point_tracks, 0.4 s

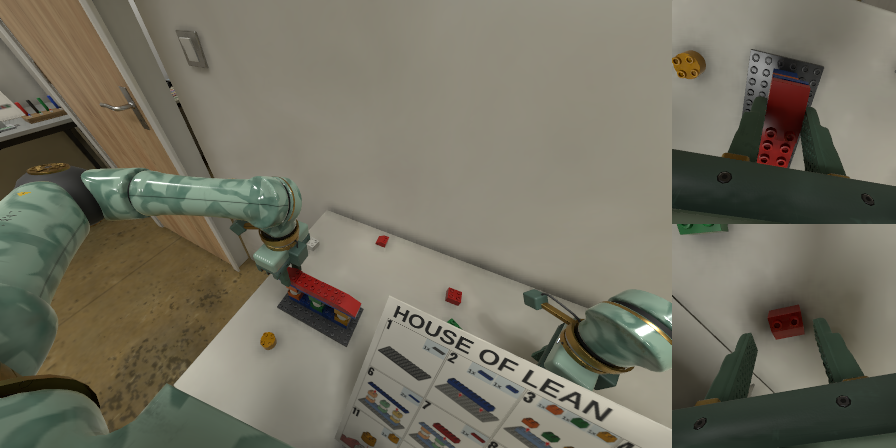R 376 275 424, 0 70 71, 79 -44 44, 52. L -100 111 500, 0 70 71, 47 -63 62, 31. Base. Camera 1302, 0 -70 -71
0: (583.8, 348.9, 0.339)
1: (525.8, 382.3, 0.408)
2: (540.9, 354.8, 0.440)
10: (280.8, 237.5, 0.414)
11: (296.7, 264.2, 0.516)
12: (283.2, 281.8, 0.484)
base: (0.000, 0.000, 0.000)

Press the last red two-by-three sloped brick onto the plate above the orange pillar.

0: (583.2, 348.2, 0.340)
1: (525.5, 381.8, 0.409)
2: (540.6, 354.4, 0.441)
10: (282.0, 241.4, 0.423)
11: (296.1, 268.7, 0.521)
12: (285.6, 282.5, 0.496)
